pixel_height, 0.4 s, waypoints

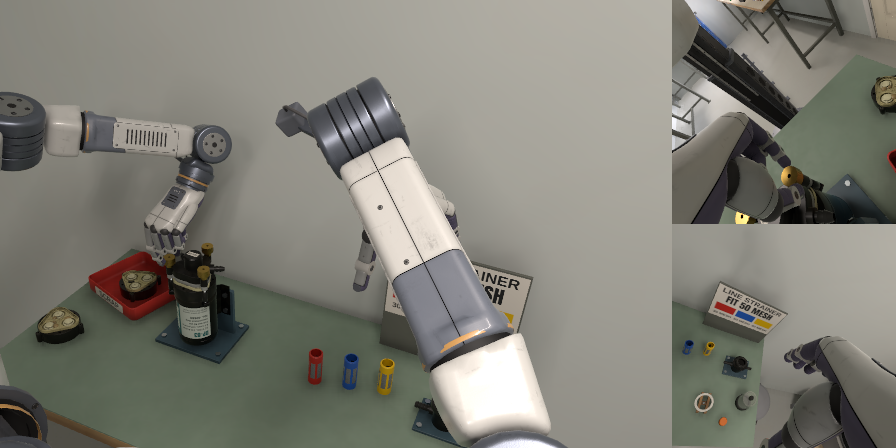R 91 402 591, 0 100 0, 67 0 74, 96, tips 15 -12 123, 21 106 124, 4 106 125, -13 107 122, -28 104 102. L -274 666 961, 0 100 0, 55 0 83, 11, tips 17 -28 125, 15 -64 126, 7 -45 63, -10 -43 56, -22 -42 51. Camera 875, 3 52 86, 100 -6 0

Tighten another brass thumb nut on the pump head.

R393259474 L166243235500501500505t499503500i500496500m500501506r500503505l501502505
